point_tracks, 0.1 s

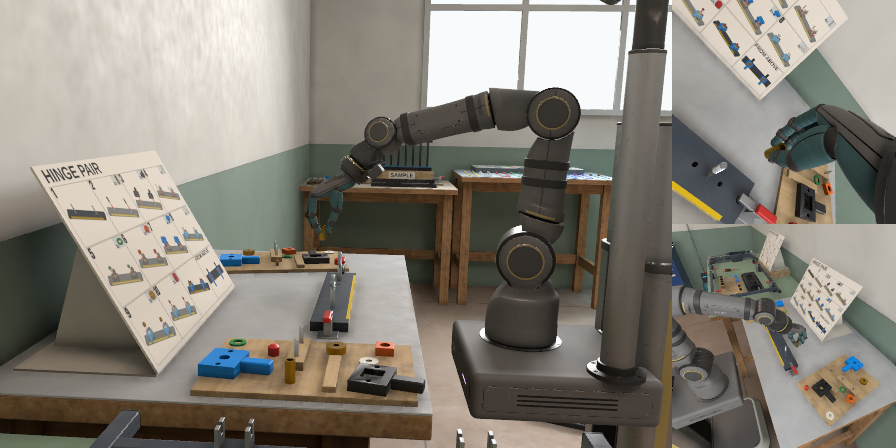R -24 8 1227, -6 98 17, -100 -7 6, 4, tips 13 32 105, 20 48 105, 4 49 105. Base. Camera 327, 2 -99 -17
0: (326.3, 166.8, 1.207)
1: (329.0, 227.4, 1.226)
2: (317.2, 226.6, 1.228)
3: (0.013, 0.032, 0.105)
4: (0.020, 0.048, 0.105)
5: (0.004, 0.049, 0.105)
base: (0.000, 0.000, 0.000)

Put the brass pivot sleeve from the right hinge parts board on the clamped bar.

0: (340.2, 170.7, 1.178)
1: (342.0, 232.6, 1.198)
2: (331.7, 232.0, 1.199)
3: (0.014, 0.044, 0.101)
4: (0.019, 0.042, 0.103)
5: (0.005, 0.044, 0.103)
